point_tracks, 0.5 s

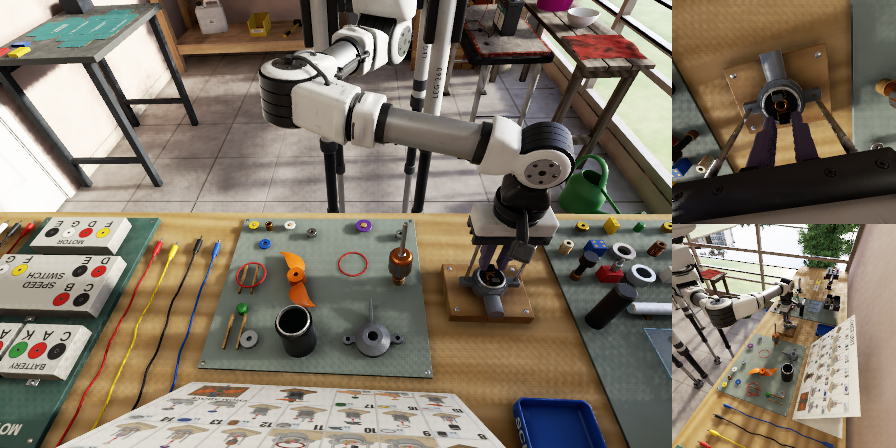R 270 65 598, 6 67 74, -100 0 9, 19. Base. Camera 582, -6 -67 -74
0: (514.3, 212.3, 0.510)
1: (503.9, 261.0, 0.597)
2: (480.4, 260.7, 0.600)
base: (0.000, 0.000, 0.000)

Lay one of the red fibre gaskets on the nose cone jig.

0: (530.9, 163.5, 0.444)
1: (516.4, 226.1, 0.531)
2: (490.0, 226.0, 0.535)
